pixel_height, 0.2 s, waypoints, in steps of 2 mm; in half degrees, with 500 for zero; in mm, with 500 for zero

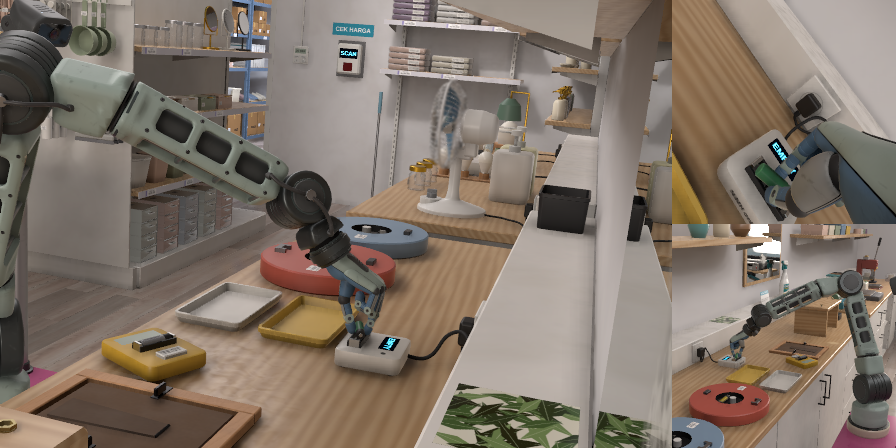R 68 408 1150, 1 100 -6, 100 -1 0, 2, tips 12 29 104, 13 49 106, 6 38 53, -9 36 47, -18 35 43. Camera 1321, 2 21 98, 100 -8 0

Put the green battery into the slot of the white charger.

R360324458500510500498t501516494i503482493m500500501r500499500l500500500
